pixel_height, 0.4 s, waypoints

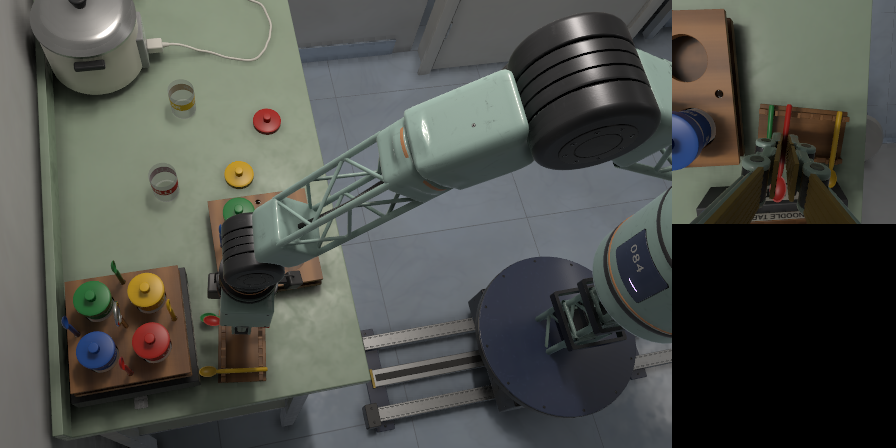R -37 1196 302, -6 100 -4, 2 -4 -100, 6. Camera 1267, 11 92 39, 99 -12 0

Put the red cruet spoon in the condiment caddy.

R251302098496508551498
